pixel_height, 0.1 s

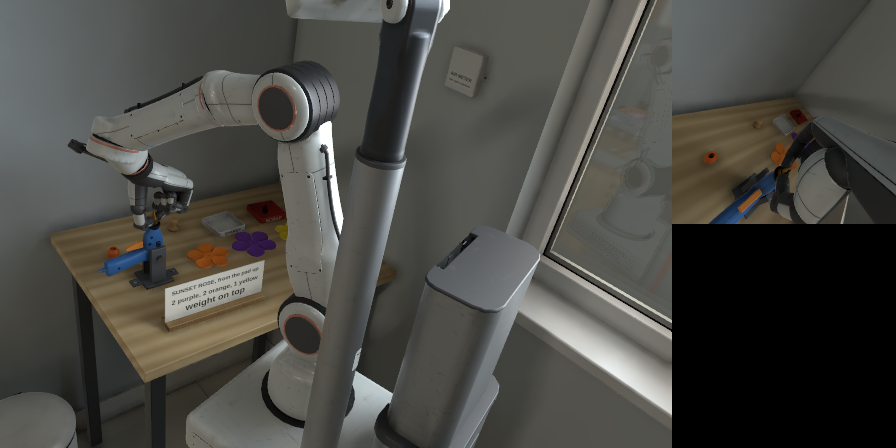R -301 706 1094, 0 100 1, 41 -1 91, 1, tips 25 50 154, 26 81 156, 9 64 89, -14 60 80, -31 59 72. Base. Camera 859, 8 50 86, 99 -16 0

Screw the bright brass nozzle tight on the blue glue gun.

R154224152500551500499t502514493i503486492m500499500r500500500l501500500 B500500500
